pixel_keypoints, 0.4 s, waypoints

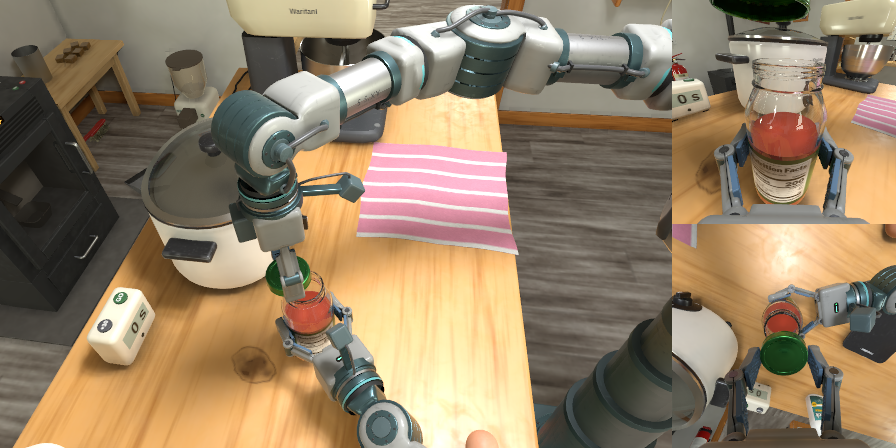R -64 61 608, 6 68 73, 32 68 -66, 59. L -45 136 710, -51 -55 66, 86 -41 32, 73. Camera 687, -5 -68 -73

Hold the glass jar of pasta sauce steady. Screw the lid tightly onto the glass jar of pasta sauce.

R435478510443544503455603515 L511720499494613497446651501
